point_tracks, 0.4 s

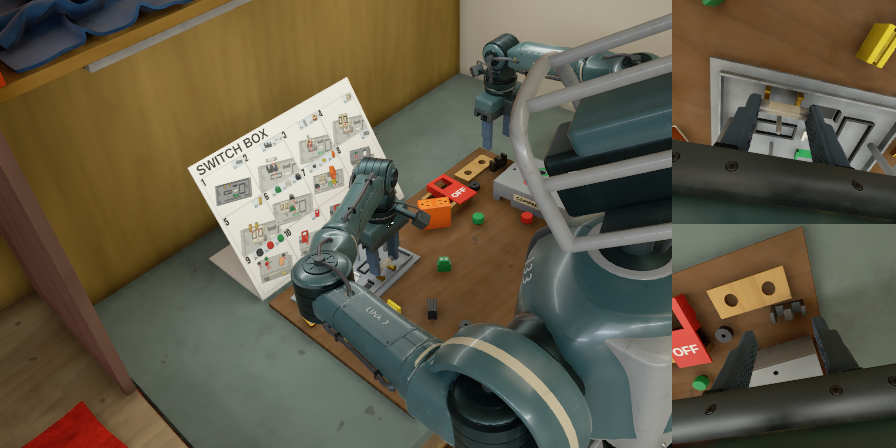R 364 -196 1496, 11 75 65, 77 -48 43, 57. L 94 72 1298, 11 76 65, -66 54 -52, 46. Base. Camera 957, -12 -76 -64
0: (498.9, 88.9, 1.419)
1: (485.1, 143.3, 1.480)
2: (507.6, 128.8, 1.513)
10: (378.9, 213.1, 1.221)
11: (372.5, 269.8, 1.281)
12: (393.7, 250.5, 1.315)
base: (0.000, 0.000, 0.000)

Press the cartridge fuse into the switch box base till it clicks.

0: (499.5, 92.7, 1.426)
1: (485.9, 146.7, 1.487)
2: (508.2, 132.2, 1.519)
10: (379.3, 213.8, 1.222)
11: (374.5, 269.0, 1.284)
12: (392.4, 252.5, 1.314)
